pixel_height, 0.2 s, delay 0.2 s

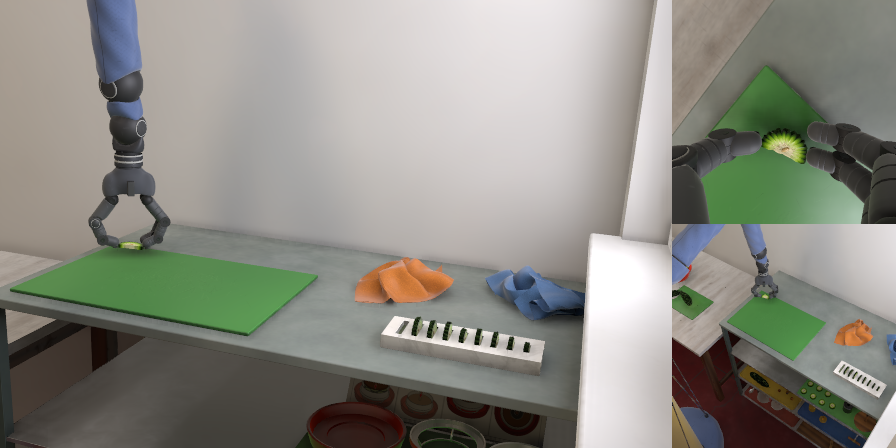R -436 490 1593, -1 100 -1, 94 1 34, 47, tips 0 -35 159, 15 33 161, -15 35 162. Base. Camera 515, 1 26 97, 100 -5 0

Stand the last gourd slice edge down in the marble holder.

R127243040500503500498t500501500i500500500m500498500 B500500500
